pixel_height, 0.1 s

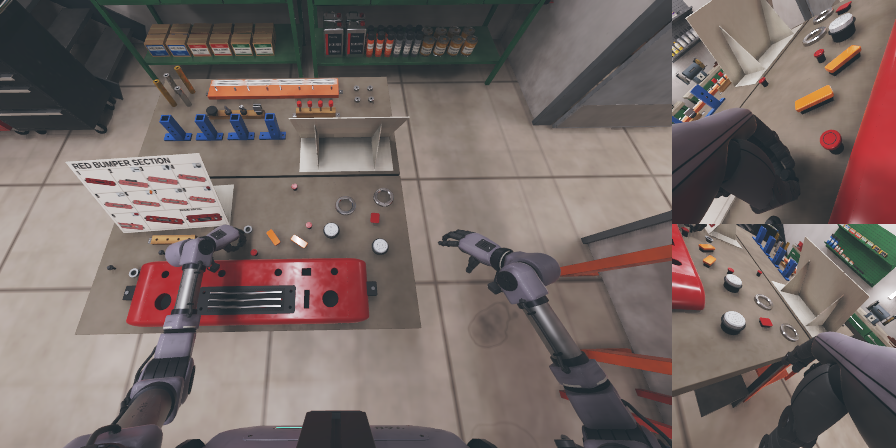R 390 733 175, -1 100 3, -57 -3 82, 96, tips 15 -12 123, 26 105 124, 5 106 125, -16 106 122, -40 102 103. L -370 848 246, 1 100 2, -56 3 -83, 14, tips 15 -31 125, 22 -60 126, 5 -59 126, -11 -40 66, -27 -37 60. Base. Head 0 69. Camera 875, 0 93 36, 100 0 0

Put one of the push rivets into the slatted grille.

R455254142t500500500i500500500m500500500r500500500 L238243027500500500497t500497499i500500500m500500500r500500499l500500499 B500500500
